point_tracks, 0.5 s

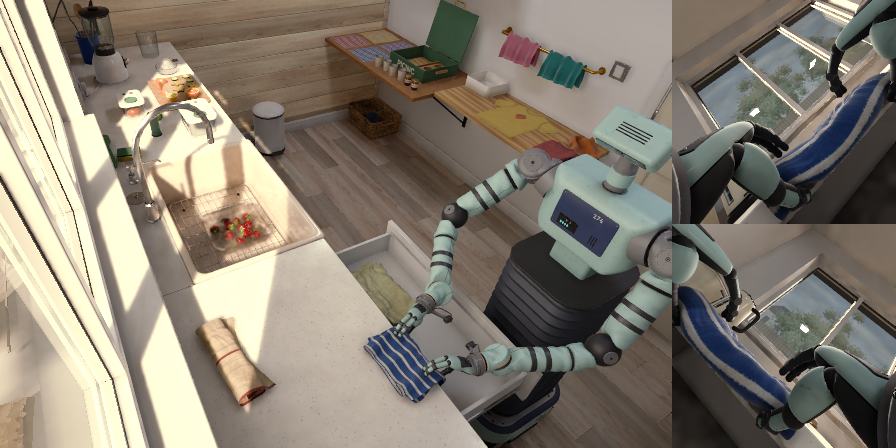R 201 338 1354, -60 80 -3, -38 -32 -87, 52, tips 13 6 105, 18 71 105, 3 72 105. L 271 427 1264, -81 54 24, 54 51 67, 53, tips 13 -7 104, 18 -72 106, 4 -72 105. Base. Camera 2063, 6 -74 -67
0: (424.3, 302.4, 1.357)
1: (403.8, 335.1, 1.385)
2: (397.7, 332.6, 1.323)
3: (0.013, 0.006, 0.105)
4: (0.018, 0.071, 0.105)
5: (0.003, 0.072, 0.105)
10: (467.1, 353.1, 1.235)
11: (435.0, 376.5, 1.288)
12: (425.0, 369.1, 1.239)
13: (0.013, -0.007, 0.104)
14: (0.018, -0.072, 0.106)
15: (0.004, -0.072, 0.105)
base: (0.000, 0.000, 0.000)

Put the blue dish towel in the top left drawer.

0: (425.9, 299.3, 1.354)
1: (404.5, 331.9, 1.374)
2: (400.0, 329.9, 1.327)
3: (0.013, 0.016, 0.105)
4: (0.018, 0.061, 0.105)
5: (0.004, 0.062, 0.105)
10: (469.4, 350.7, 1.231)
11: (436.0, 373.4, 1.277)
12: (428.4, 367.8, 1.241)
13: (0.013, -0.015, 0.104)
14: (0.018, -0.063, 0.106)
15: (0.004, -0.062, 0.105)
